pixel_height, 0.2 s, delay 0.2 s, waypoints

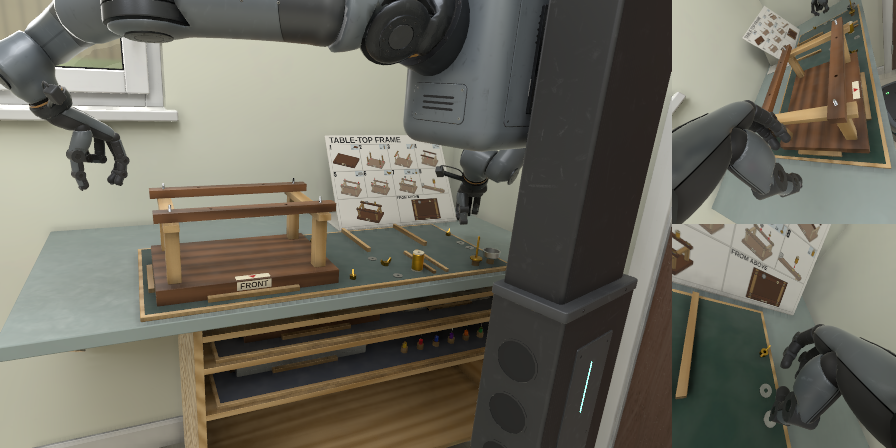R 362 361 1241, 0 100 0, 26 0 97, 13, tips 17 26 107, 26 67 109, 6 44 75, -13 40 67. L -424 193 849, 0 100 -1, -53 -1 -85, 45, tips 16 -16 124, 26 -77 125, 6 -77 124, -13 -41 66. Base. Camera 432, 1 29 96, 100 -4 0

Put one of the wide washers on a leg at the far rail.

R463232040500501500501t500500500i500500500m500500499r500500500 L099179238500500500501t500501500i500500500m500500501r500500499
